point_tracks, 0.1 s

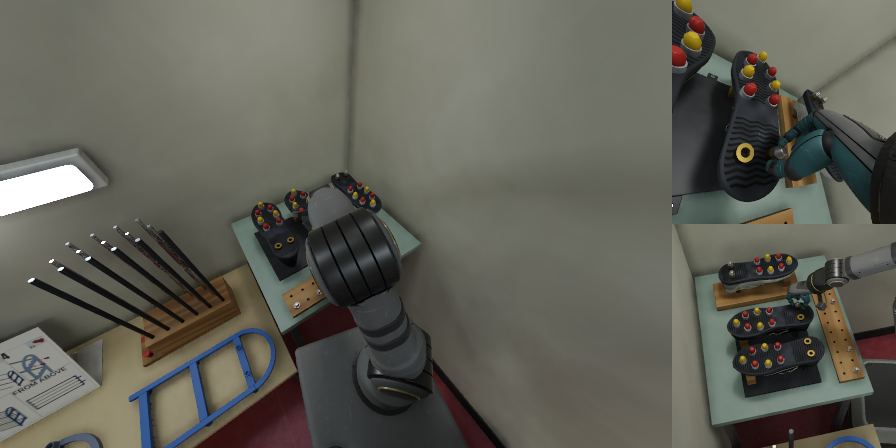R -36 -11 752, 0 67 74, 5 -74 67, 13, tips 12 22 105, 13 57 105, 5 37 61. Base. Camera 1490, 0 -66 -75
0: (322.6, 192.1, 0.663)
1: (323.8, 223.3, 0.741)
2: (324.6, 216.2, 0.763)
3: (0.012, 0.022, 0.105)
4: (0.013, 0.057, 0.105)
5: (0.005, 0.037, 0.061)
base: (0.000, 0.000, 0.000)

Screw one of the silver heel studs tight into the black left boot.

0: (323.0, 191.5, 0.662)
1: (325.6, 222.7, 0.741)
2: (323.1, 215.8, 0.762)
4: (0.013, 0.056, 0.105)
5: (0.005, 0.037, 0.062)
